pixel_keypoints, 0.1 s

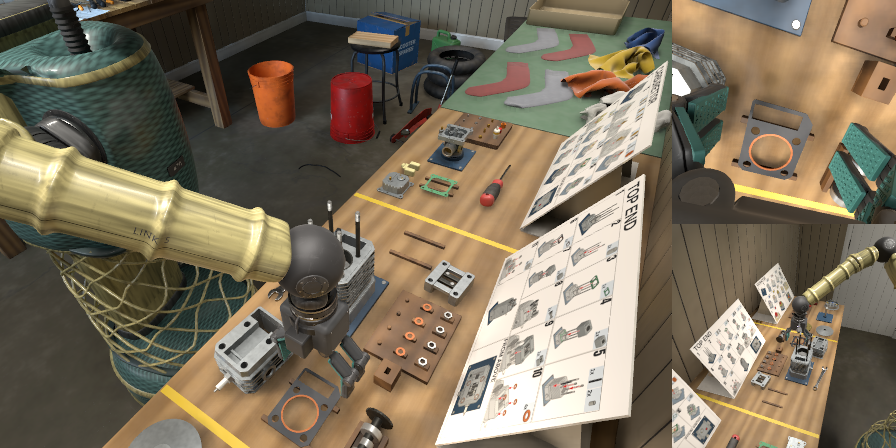R -24 216 652, 4 75 66, 83 34 -43, 104. Base. Camera 655, -4 -75 -66

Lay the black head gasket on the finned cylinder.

R480643515457685509516738516 B500500500
